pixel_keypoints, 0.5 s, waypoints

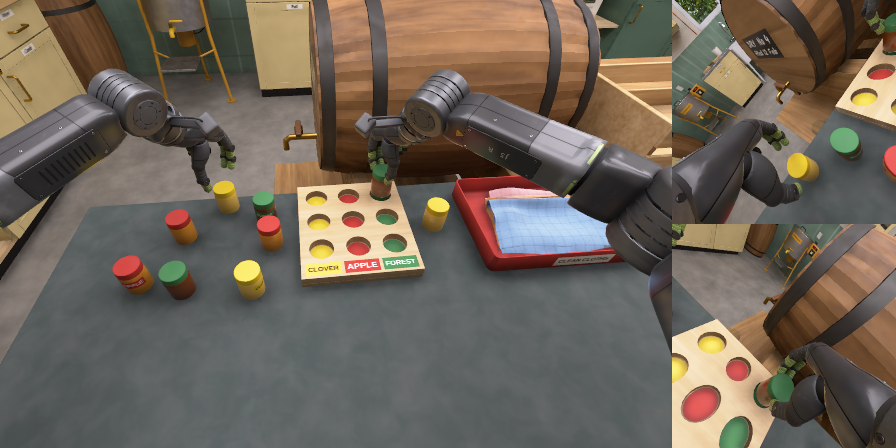R 96 -109 679, 0 68 73, -32 -70 64, 36, tips 15 21 124, 24 72 125, 6 73 125, -10 43 56, -22 42 51. L -235 -100 653, 0 68 73, -29 70 -65, 58, tips 15 -10 125, 24 -83 125, 6 -84 126, -10 -40 66, -21 -39 59. Base. Head -3 42. Camera 511, 0 -68 -73

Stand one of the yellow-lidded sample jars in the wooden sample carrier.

R551343503549431509541413495t501519495i499490498m501489497r500500500l500500500 L366346515372446511394408515t500500500i500500500m500501500r500500500l500500500 B500500500
